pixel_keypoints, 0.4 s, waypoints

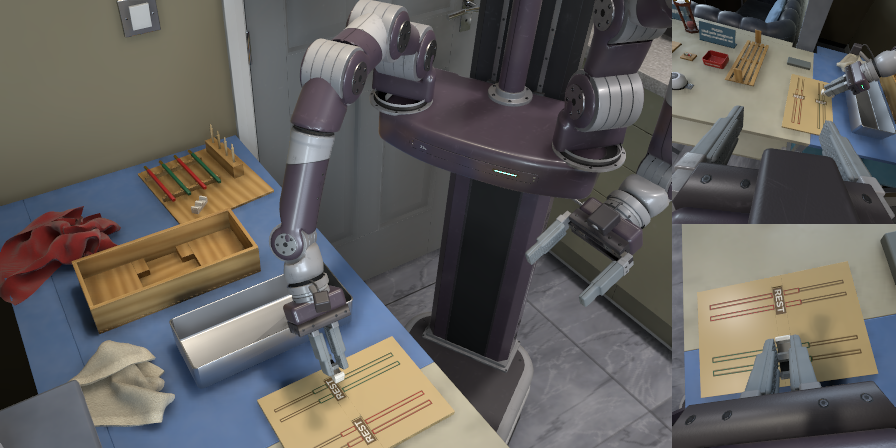R -3 235 1101, 30 94 15, -86 33 -38, 17. L 335 76 983, -74 67 -6, -56 -55 62, 94. Base. Camera 971, 0 -76 -65

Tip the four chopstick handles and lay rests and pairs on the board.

R477622504503717500493725506 L777493500693540500751608500 B500500500
